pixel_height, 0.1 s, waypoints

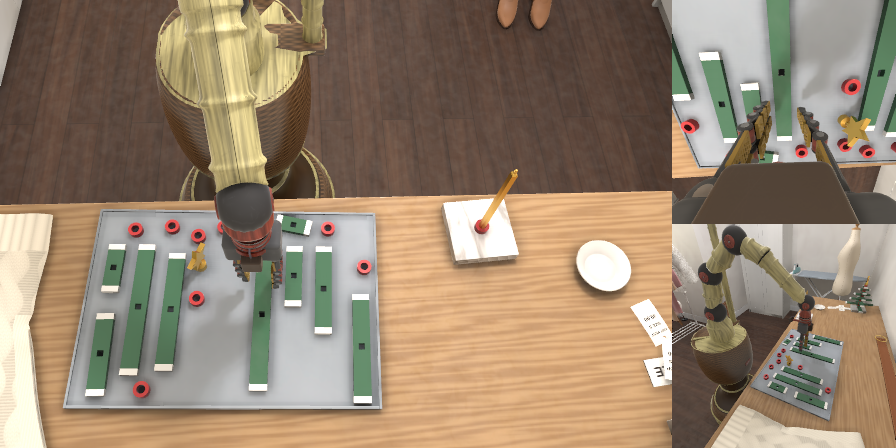R -102 1013 378, 0 100 -1, -100 0 0, 43. Base. Camera 1080, 3 90 43, 100 -4 0

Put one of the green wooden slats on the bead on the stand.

R262276048500500500500 B500500500
